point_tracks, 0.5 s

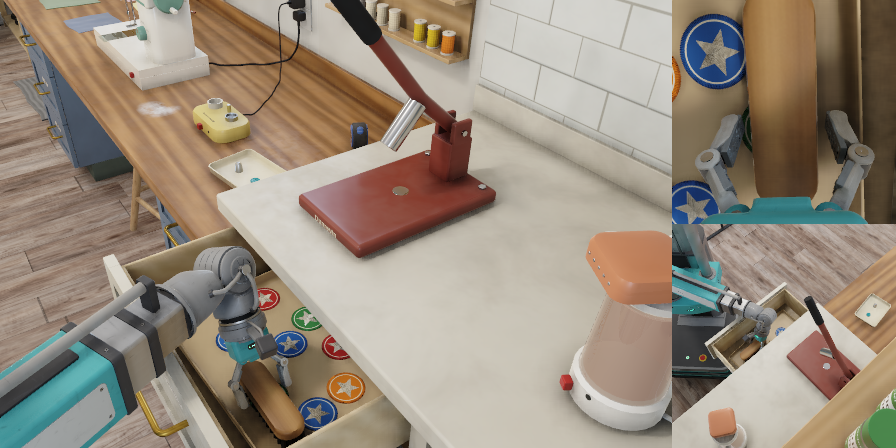R -105 250 926, 27 94 20, -83 33 -45, 59. Camera 1497, 0 -81 -58
0: (239.7, 318.0, 0.903)
1: (287.3, 380.2, 0.944)
2: (240.1, 404.5, 0.908)

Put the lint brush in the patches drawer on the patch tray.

0: (236.8, 294.1, 0.876)
1: (285.9, 359.2, 0.917)
2: (237.2, 383.4, 0.881)
